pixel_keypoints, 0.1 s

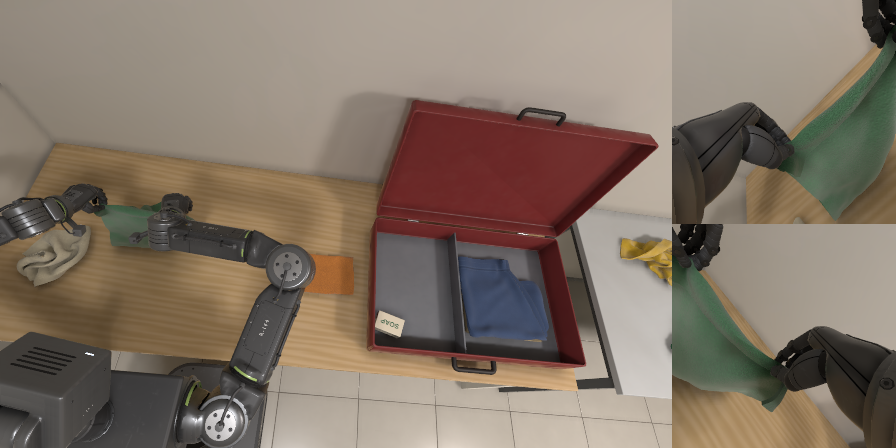R -431 -29 956, -16 26 95, -19 -96 23, 0, tips 19 38 102, 21 51 106, 4 47 105, -11 42 103, -23 43 92. L -626 -49 940, -7 27 96, -24 93 -28, 0, tips 14 -37 102, 14 -50 105, 3 -48 104, -11 -44 102, -23 -46 92. Base. Camera 1965, 12 -44 -89

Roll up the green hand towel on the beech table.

R338449472352475477351465477t498524486i496479491m500493497r500500500l500500500 L246434471274463477276451476t503477487i503519492m500506497r500499500l500499500 B500500500
